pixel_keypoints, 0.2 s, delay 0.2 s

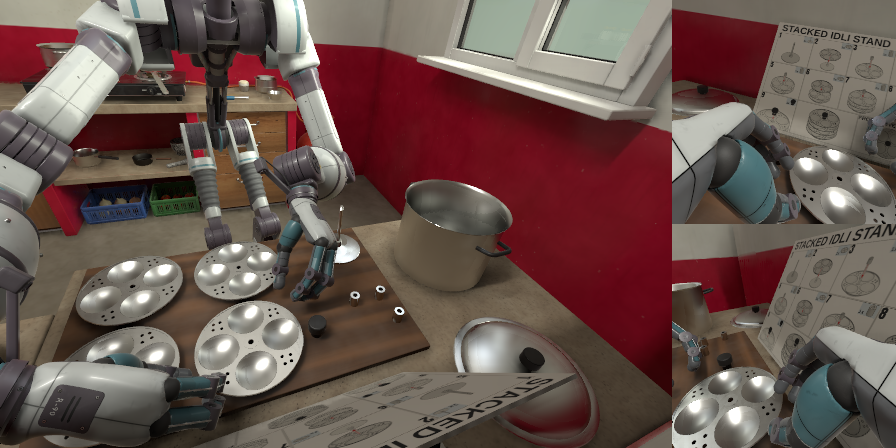R -187 212 403, 25 37 90, 93 18 -33, 30, tips 21 33 153, 34 83 155, 9 83 154. L -82 113 561, -38 92 -8, -81 -28 52, 30, tips 22 -33 153, 34 -83 155, 9 -83 154. Base. Camera 480, 8 -81 -58

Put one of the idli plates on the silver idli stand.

R292762552351733539382754538t500500500i500500500m500500500 L475517501440596503462615498t500500500i500500500m500499500 B500500500
